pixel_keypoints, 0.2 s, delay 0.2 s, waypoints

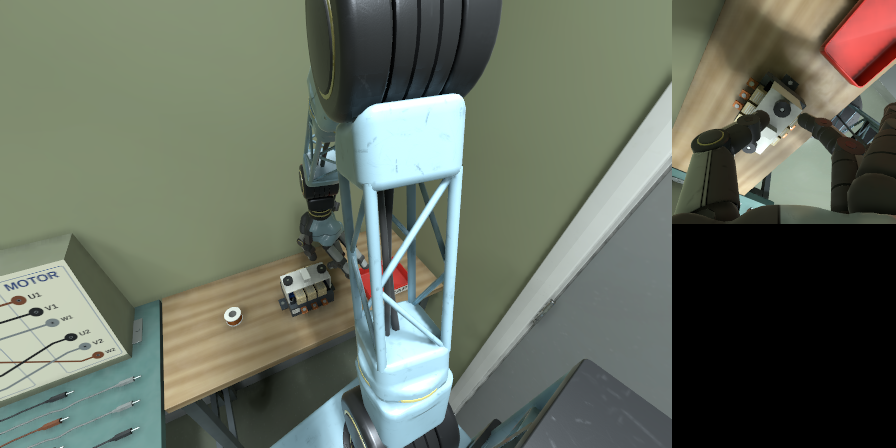R -42 104 857, -1 75 66, 87 33 -36, 38, tips 0 -32 176, 30 125 156, 0 29 178, -30 125 156. Camera 1647, 0 -75 -66

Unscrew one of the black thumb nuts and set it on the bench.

R484508505479548502492557506t500500500i500500501m500500500r500500501
